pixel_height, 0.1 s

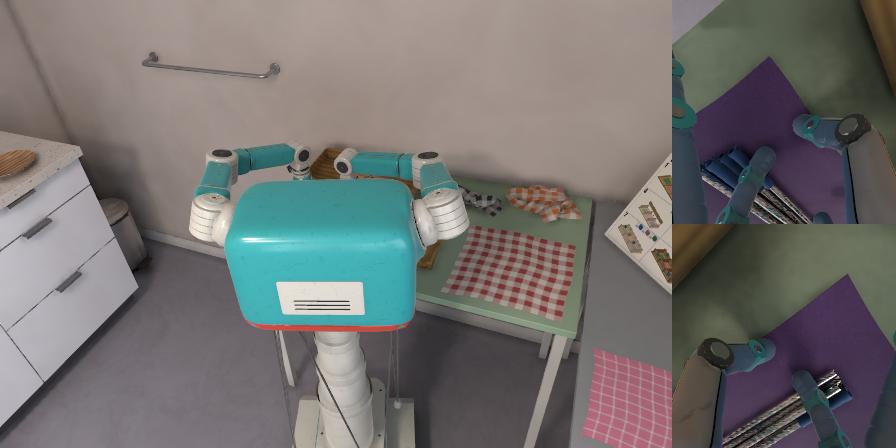R -39 1083 1399, 1 100 0, -31 1 -95, 22, tips 0 -18 123, 96 0 108, 0 18 123, -96 0 108. L -200 1079 1476, 1 100 0, 21 0 98, 23, tips 0 18 123, 90 0 114, 0 -19 123, -92 0 112. Base. Camera 1095, -6 62 78, 100 9 0

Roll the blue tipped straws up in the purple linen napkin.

R351214009500500500501t500500500i500500500m500500500r500500500 L306203014500499500499t500500500i504500497m500500499r496500496
